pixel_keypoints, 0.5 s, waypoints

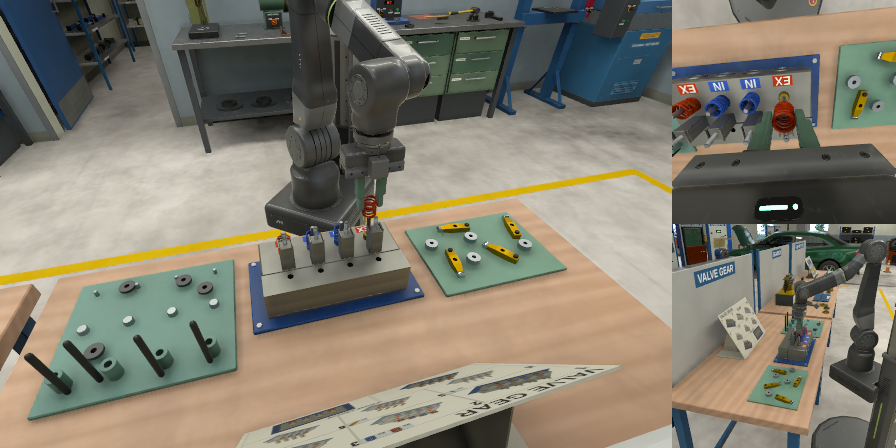R 68 -46 677, 2 78 63, 97 -17 18, 28. Base. Camera 561, -1 -78 -63

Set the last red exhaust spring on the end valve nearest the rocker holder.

R534412541522490538541485536 B500500500
